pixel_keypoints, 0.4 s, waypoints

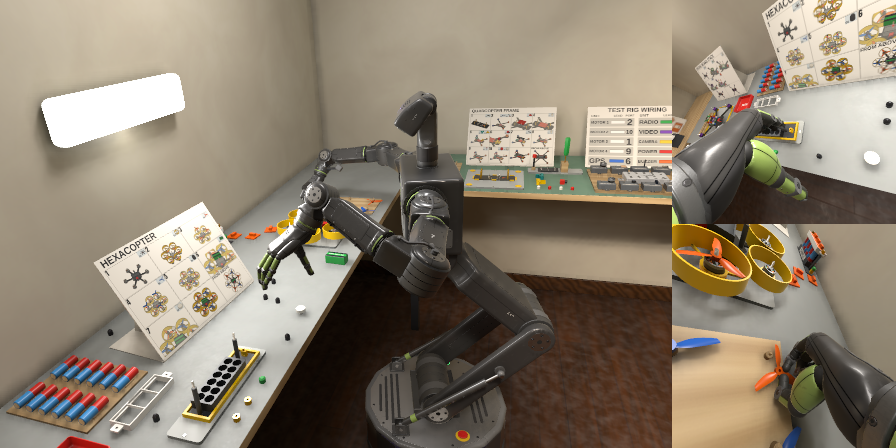R -93 -81 2155, 8 92 39, -76 31 -57, 0, tips 17 36 106, 19 54 107, 7 44 67, -10 40 59, -21 40 54. L -120 128 1199, 8 91 40, 96 -18 22, 96, tips 15 12 123, 21 -106 124, 4 -106 125, -13 -107 122, -28 -104 102. Base. Camera 1590, -8 -92 -39

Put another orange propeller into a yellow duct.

R476428498480467498477469498t501503498i501497499m500501497r500501499l500500498 L445510500473569500428583500 B500500500
